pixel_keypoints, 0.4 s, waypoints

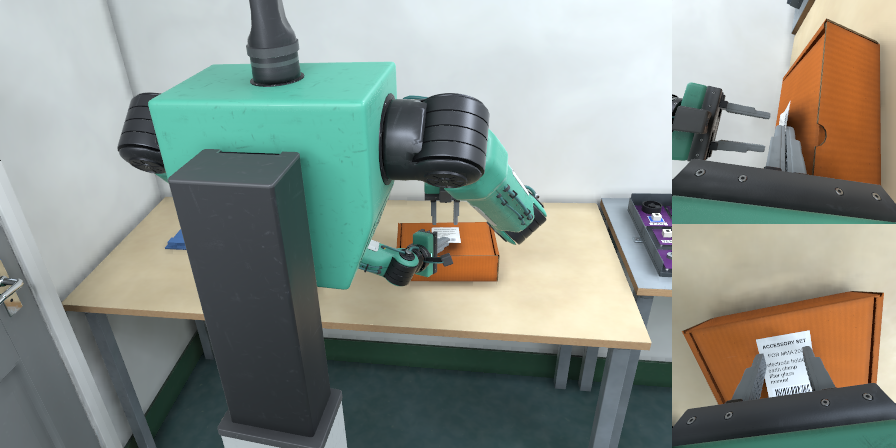R 306 -12 1572, 9 87 49, 99 -1 -16, 47. L 290 48 1507, 64 -27 72, 5 95 31, 0. Base. Camera 925, -9 -86 -50

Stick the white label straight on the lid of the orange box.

R607448508595504508619504508 L582546500606531500606520500
